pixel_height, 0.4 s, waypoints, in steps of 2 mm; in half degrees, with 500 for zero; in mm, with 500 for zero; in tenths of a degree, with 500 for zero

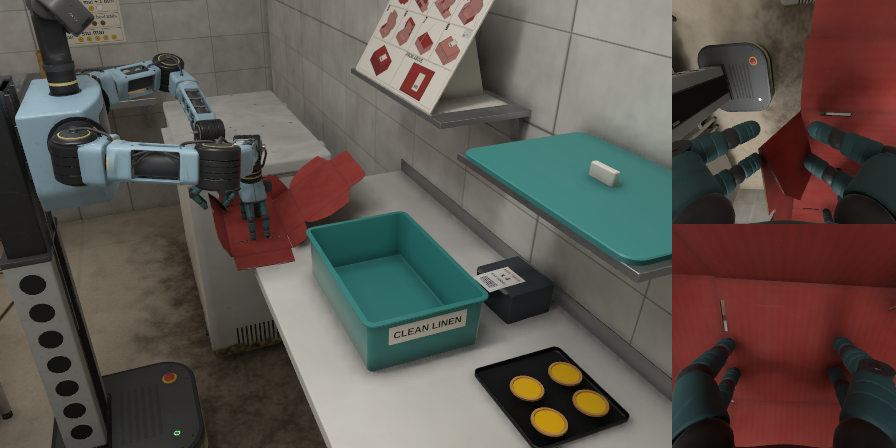R -231 738 1340, 0 100 0, -34 0 94, 102, tips 19 -59 131, 19 59 131, -19 59 131, -19 -59 131. L -358 736 1434, -2 99 -15, 96 6 27, 42, tips 19 29 113, 19 -29 113, -19 -29 113, -19 28 112. Base. Camera 1602, -1 48 87, 100 1 0

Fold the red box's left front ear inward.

R254224430500500500499t501500500i500500500m500500500r500501501 L213208433503500502499t500500500i500501500m500500500r500501500
